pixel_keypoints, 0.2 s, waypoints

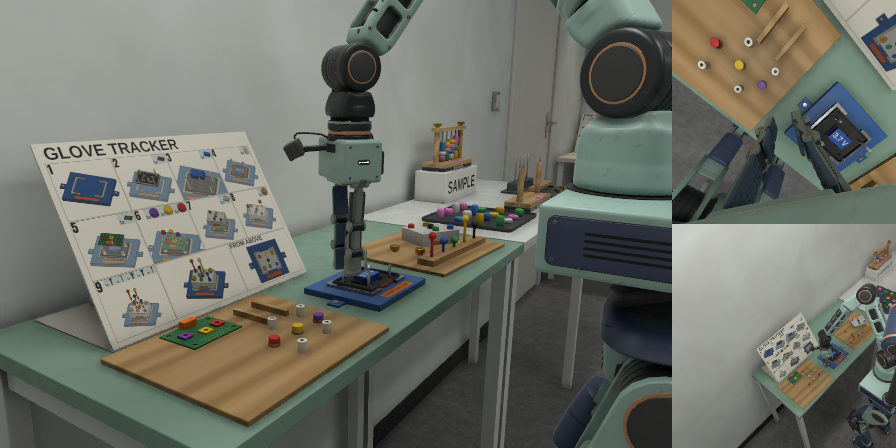R 17 53 858, -1 97 22, -42 -21 88, 26. Base. Camera 1147, 1 -98 -22

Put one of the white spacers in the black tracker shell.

R500454441502584438496569445 B500500500
